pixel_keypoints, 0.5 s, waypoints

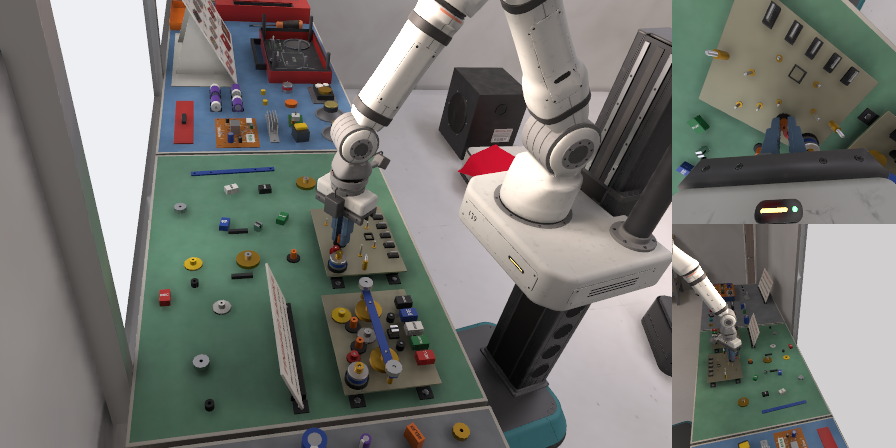R 10 24 1049, -10 77 63, 75 47 -46, 10. Base. Camera 730, 10 -77 -63

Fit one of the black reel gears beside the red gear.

R511447504495513507512529500 B500500500
